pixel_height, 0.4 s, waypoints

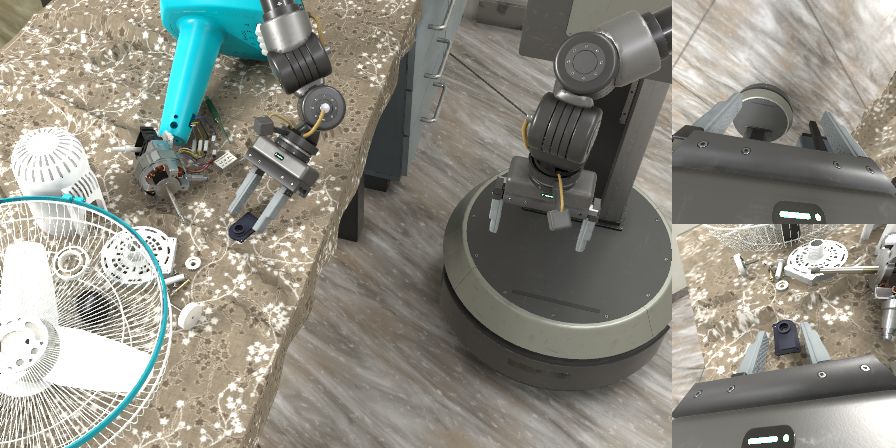R -159 1138 911, -57 53 -63, -74 0 67, 46. L 266 1017 780, 0 100 0, -96 0 30, 110. Camera 1160, -1 79 62, 100 2 0

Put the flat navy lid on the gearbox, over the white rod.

R248218016500500500500 L537231143
